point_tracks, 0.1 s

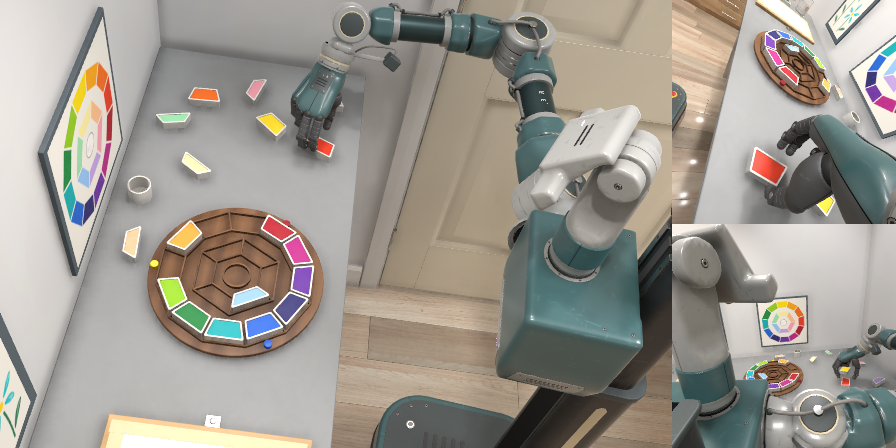R -34 -174 1540, -11 60 80, -50 66 -56, 48, tips 16 15 125, 24 78 125, 6 78 126, -10 40 66, -21 39 60. Base. Camera 1181, 11 -59 -80
0: (323.5, 87.6, 1.445)
1: (326.2, 122.7, 1.559)
2: (308.4, 143.7, 1.521)
3: (0.016, 0.015, 0.125)
4: (0.024, 0.078, 0.125)
5: (0.006, 0.078, 0.126)
6: (-0.010, 0.040, 0.066)
7: (-0.021, 0.039, 0.060)
base: (0.000, 0.000, 0.000)

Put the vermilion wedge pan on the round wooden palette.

0: (322.9, 93.4, 1.455)
1: (324.7, 128.9, 1.568)
2: (308.9, 147.6, 1.534)
3: (0.015, 0.019, 0.125)
4: (0.024, 0.073, 0.125)
5: (0.006, 0.073, 0.126)
